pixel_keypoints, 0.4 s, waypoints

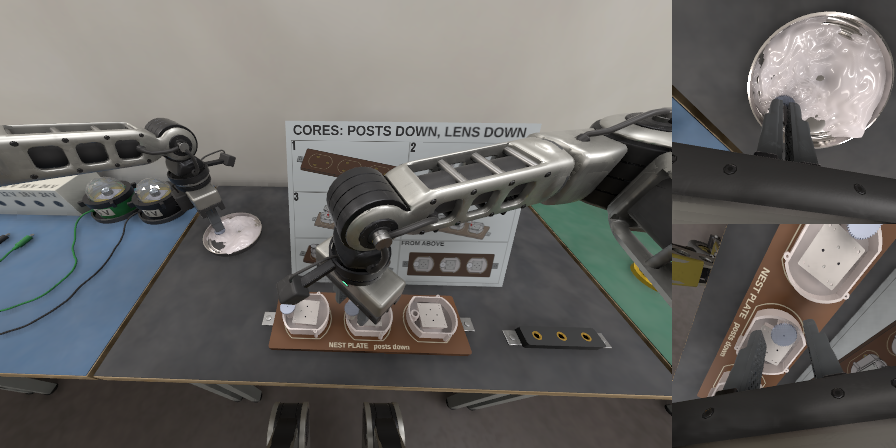R 26 131 358, 0 69 72, -68 -53 51, 38. L -283 1 534, 0 70 72, 68 53 -51, 5. Base. Head 0 46. Camera 1213, 0 -70 -72

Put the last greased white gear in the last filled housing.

R541532411532628435504585426 L352411402379485421376479416 E499498
